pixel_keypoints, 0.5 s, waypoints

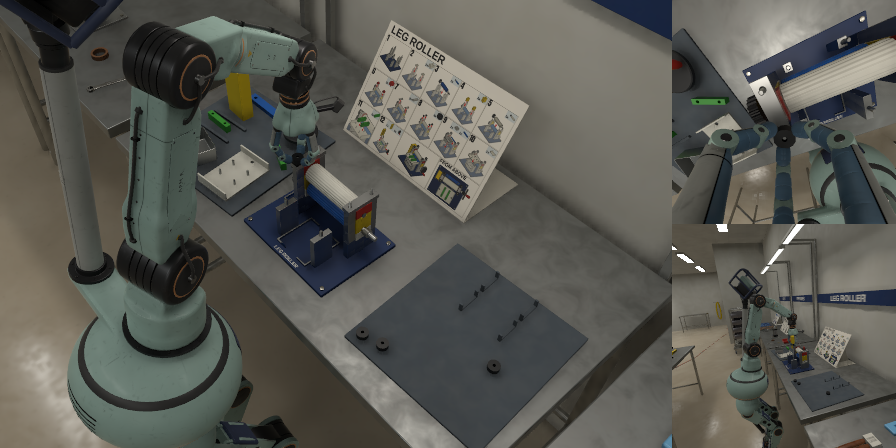R -80 -145 1501, 1 66 75, -23 74 -64, 21, tips 0 -18 146, 16 10 147, -18 9 147. Base. Camera 2076, 0 -66 -75

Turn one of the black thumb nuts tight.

R459332499454388498469406500t500496500i503502500m498500500 B500500500
